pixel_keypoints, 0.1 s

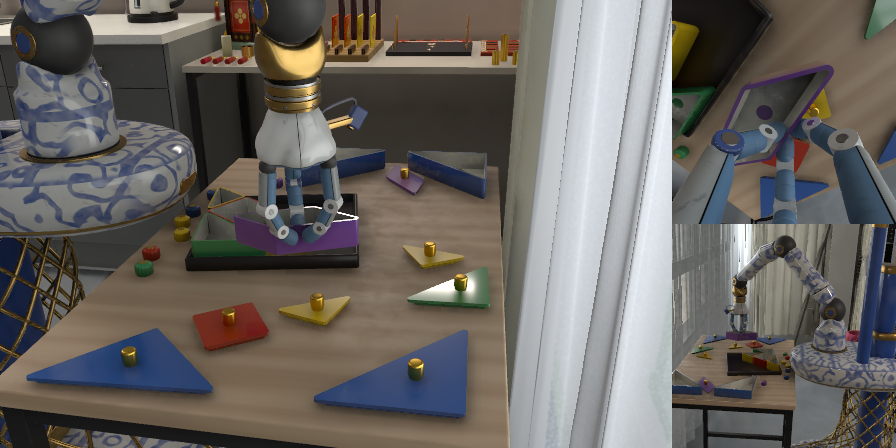R -43 5 775, 2 89 47, 18 46 -87, 5, tips 0 -6 146, 10 7 147, -10 7 147. Base. Camera 409, -3 -92 -40

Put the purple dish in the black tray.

R454344559459477553459487559t500516490i490488492m510488492 B500500500
